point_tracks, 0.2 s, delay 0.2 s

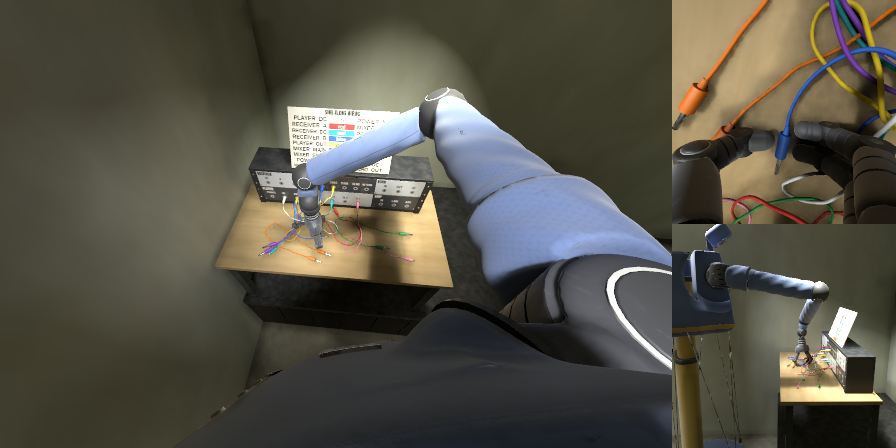R -87 66 1018, 4 57 82, -26 -79 56, 20, tips 0 -22 158, 15 21 160, -15 21 160. Head -19 53. Camera 857, 1 -60 -80
0: (312.7, 222.5, 0.920)
1: (316.8, 241.3, 1.007)
2: (314.9, 234.0, 1.030)
3: (0.000, -0.022, 0.158)
4: (0.015, 0.021, 0.160)
5: (-0.015, 0.021, 0.160)
head: (-0.330, 0.925)

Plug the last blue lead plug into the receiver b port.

0: (312.6, 222.8, 0.922)
1: (316.5, 240.5, 1.012)
2: (315.2, 235.4, 1.028)
3: (0.000, -0.016, 0.159)
4: (0.015, 0.014, 0.160)
5: (-0.015, 0.013, 0.160)
head: (-0.328, 0.923)
